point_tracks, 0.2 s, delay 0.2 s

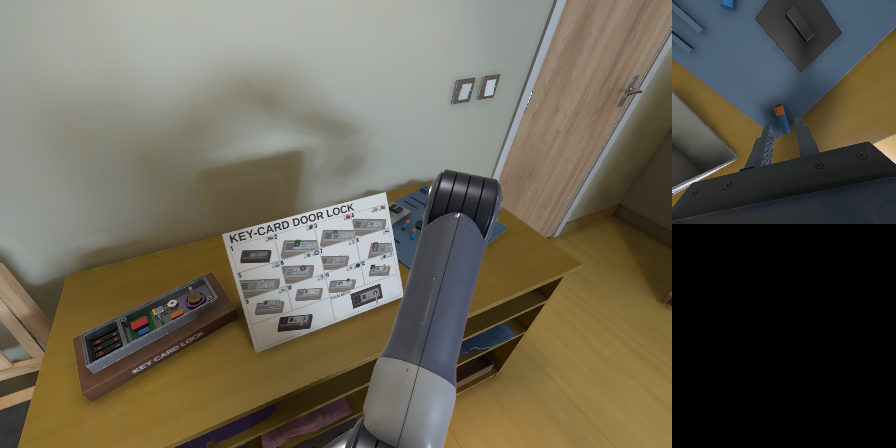R 299 115 925, -1 77 64, 99 -8 11, 31. Base. Camera 734, 0 -77 -64
0: (447.4, 231.2, 0.849)
1: (429.5, 263.2, 0.922)
2: (446.2, 261.6, 0.928)
base: (0.000, 0.000, 0.000)

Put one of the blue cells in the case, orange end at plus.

0: (446.7, 233.1, 0.852)
1: (428.9, 264.8, 0.926)
2: (445.5, 263.3, 0.931)
